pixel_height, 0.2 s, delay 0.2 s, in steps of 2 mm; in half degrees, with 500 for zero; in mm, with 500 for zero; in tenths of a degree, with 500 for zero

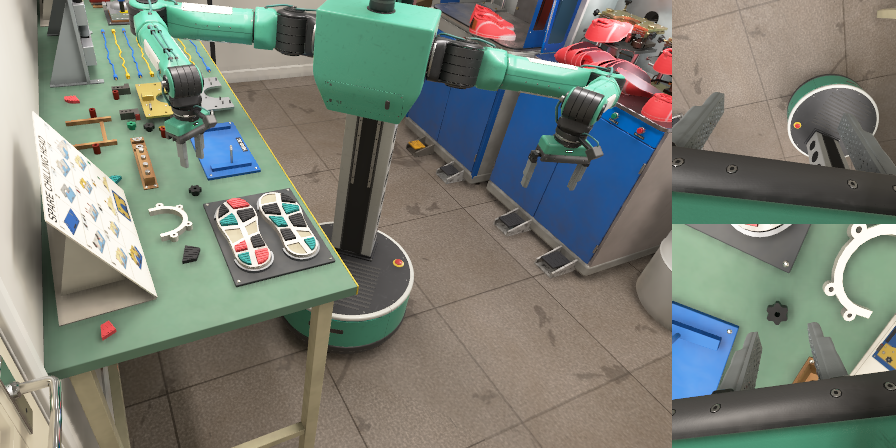R -307 709 1090, 0 100 0, -51 0 -86, 45. L 592 646 1008, 0 100 0, -100 0 -3, 110. Base. Camera 1700, 6 63 77, 100 -9 0

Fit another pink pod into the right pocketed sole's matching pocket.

R163149495501572500500 L548182527500500500500 B500500500
